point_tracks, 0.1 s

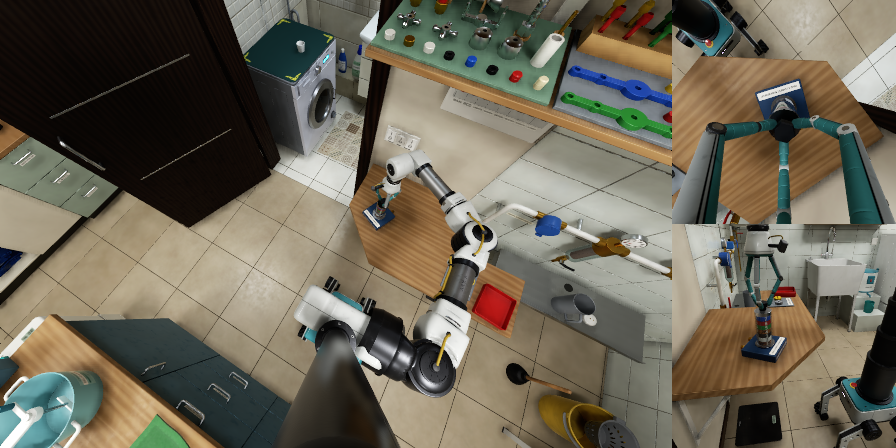R 235 -110 1127, 0 36 93, 21 -91 35, 26, tips 0 -19 198, 17 10 198, -17 10 198. Base. Camera 1977, 0 -36 -93
0: (388.4, 188.1, 1.015)
1: (382.6, 204.6, 1.119)
2: (383.9, 196.2, 1.135)
3: (0.000, -0.019, 0.198)
4: (0.017, 0.010, 0.198)
5: (-0.017, 0.010, 0.198)
base: (0.000, 0.000, 0.000)

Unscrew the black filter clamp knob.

0: (388.4, 187.9, 1.014)
1: (384.4, 205.2, 1.117)
2: (382.0, 195.3, 1.136)
3: (0.000, 0.015, 0.184)
4: (-0.025, -0.013, 0.175)
5: (0.025, -0.015, 0.175)
